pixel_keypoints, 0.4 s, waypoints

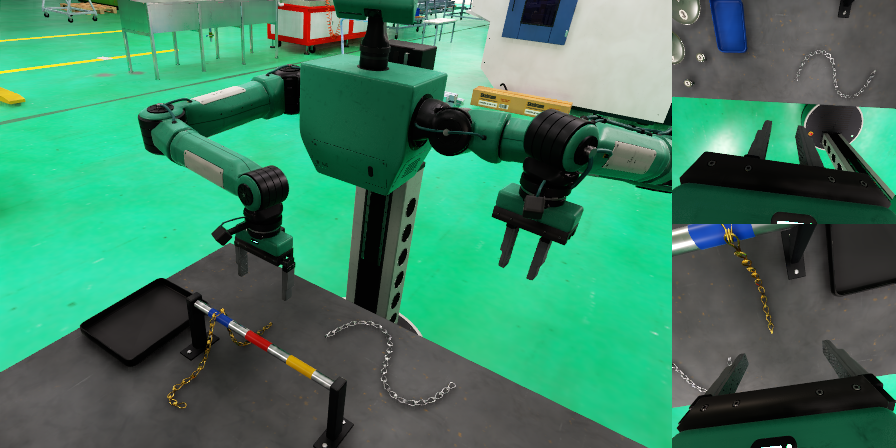R -145 116 911, -7 86 50, -81 -34 47, 110. L 292 65 718, -6 86 51, -75 -38 55, 36. Camera 668, 6 -86 -51

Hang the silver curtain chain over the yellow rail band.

R421466524445560524400525522 L690509560656588557687612555
